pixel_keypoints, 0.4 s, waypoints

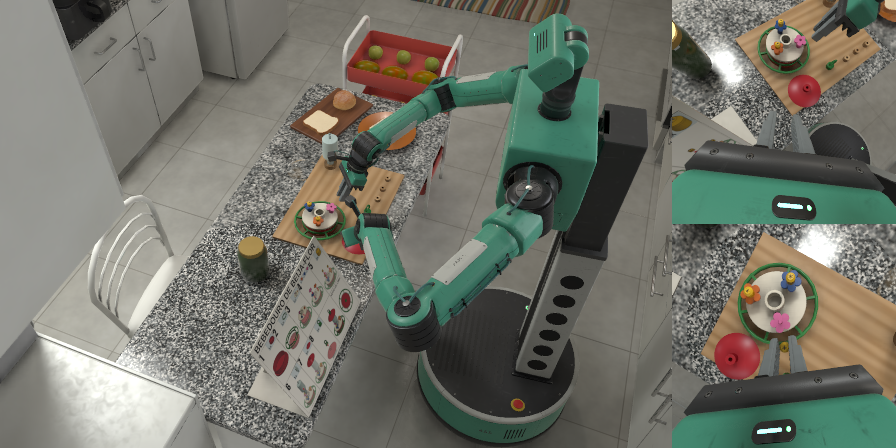R 18 -92 2126, -36 70 62, -30 -72 63, 14. L 54 39 1891, -20 15 97, 92 -30 24, 22. Base. Camera 1647, -1 -66 -75

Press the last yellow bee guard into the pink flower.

R517417499504463500502455498 L528509500524514500511521500 B500499500
